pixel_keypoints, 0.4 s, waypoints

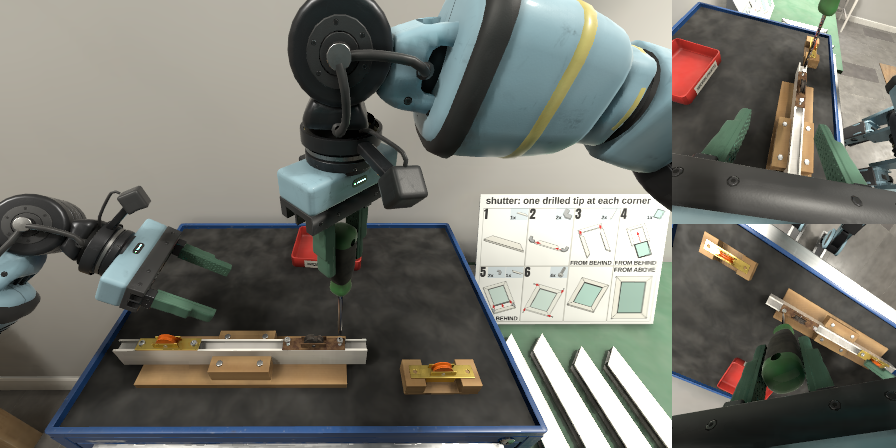R 5 36 347, 1 79 61, -73 42 -54, 33. L -174 93 431, 83 44 35, 0 63 -78, 70. Base. Head 0 38. Camera 479, 0 -79 -61

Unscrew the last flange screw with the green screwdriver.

R506369455512519441498532489 L290545500373622531386573476
